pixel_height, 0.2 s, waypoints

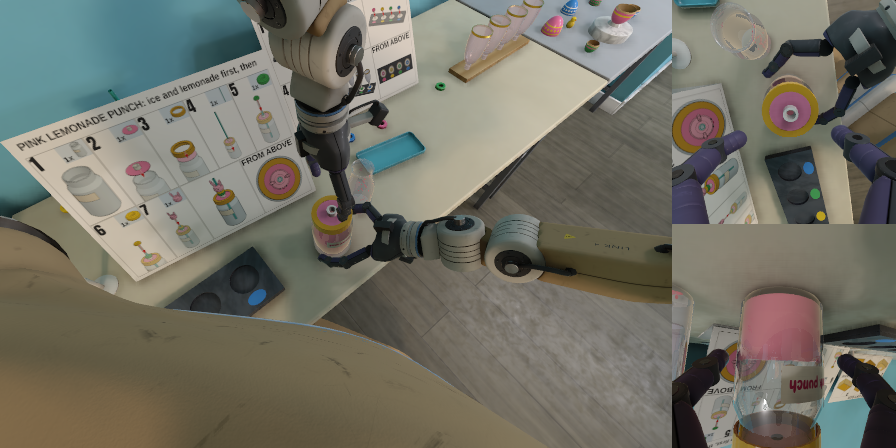R 0 522 257, -81 50 32, -37 0 -93, 100, tips 0 -59 146, 0 58 146. L -14 390 270, 1 100 0, 46 0 -89, 77, tips 0 52 146, 0 -42 144. Base. Camera 581, 0 88 47, 100 0 0

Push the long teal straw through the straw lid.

R347235064498501500499t500501500i500500500 L326187195500500500482t500492499i500512487 B500500500
